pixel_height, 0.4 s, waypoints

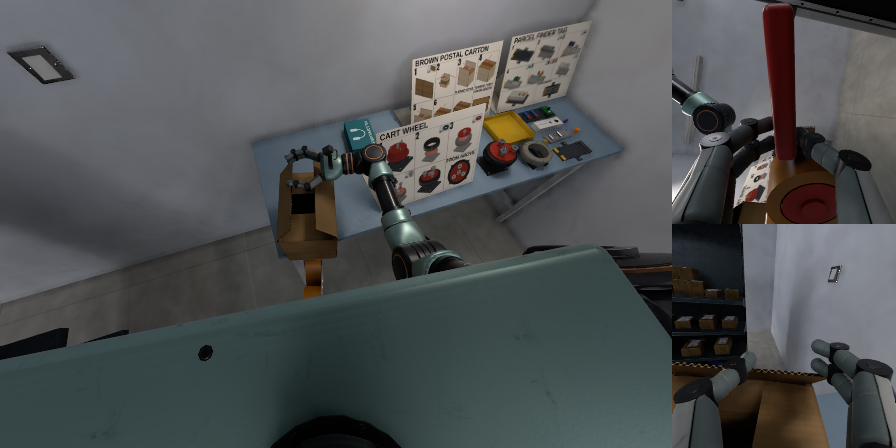R -128 541 429, -99 12 -5, -7 -15 99, 59, tips 0 -39 145, 12 38 147, -12 38 147. L -73 684 9, 100 3 5, -2 99 -12, 17, tips 0 18 145, 12 -16 146, -12 -14 145. Base. Camera 814, 0 90 43, 100 0 0

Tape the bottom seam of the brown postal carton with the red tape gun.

R297181217500500500501t500499500i500500500m500501500 L307328131501500500485t500479491i500515494m500512495 B500500500
